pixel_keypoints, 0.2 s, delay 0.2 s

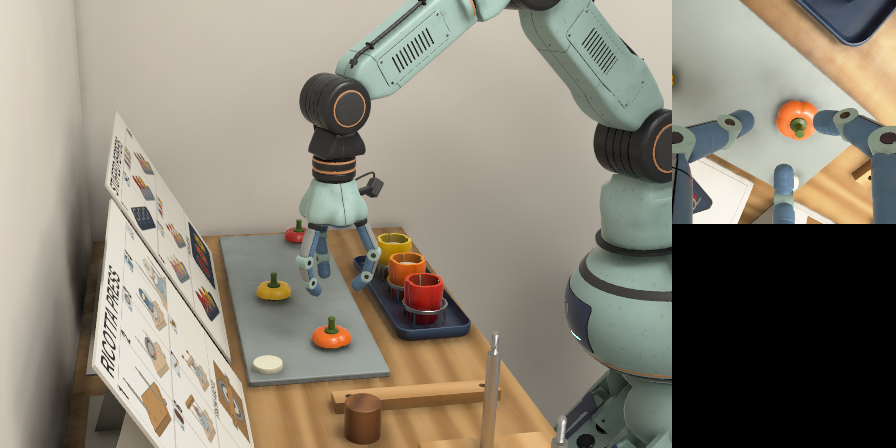R -5 77 1334, -1 94 33, 33 32 -89, 54, tips 0 -35 147, 30 17 146, -30 17 147. Camera 616, 2 -94 -33

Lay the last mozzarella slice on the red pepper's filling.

R452493446441604449462637444t500500500i500500500m500500500
